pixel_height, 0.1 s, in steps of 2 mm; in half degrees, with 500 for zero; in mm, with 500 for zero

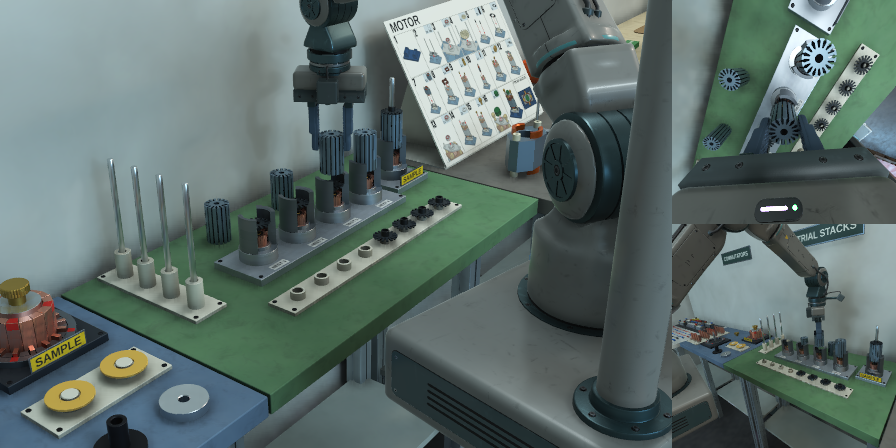R -14 483 1335, 0 100 1, 99 0 -11, 39. Camera 1407, -1 43 90, 100 1 0

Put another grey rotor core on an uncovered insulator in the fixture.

R330142461500500500490
